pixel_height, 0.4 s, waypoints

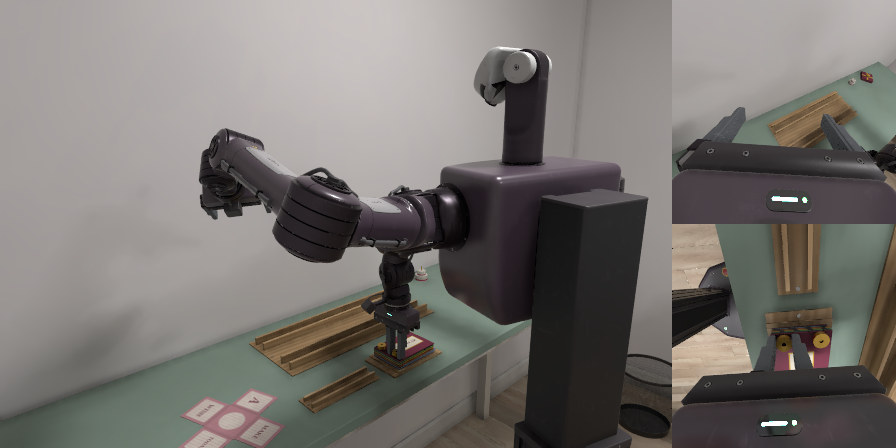R 131 601 1052, 0 100 0, -64 0 77, 22. L -219 228 1030, -1 56 83, 99 -8 7, 110. Base. Camera 648, -1 25 97, 100 3 0

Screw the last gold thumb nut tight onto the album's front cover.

R395350046500601500496 L240210420500500500500 B500500500
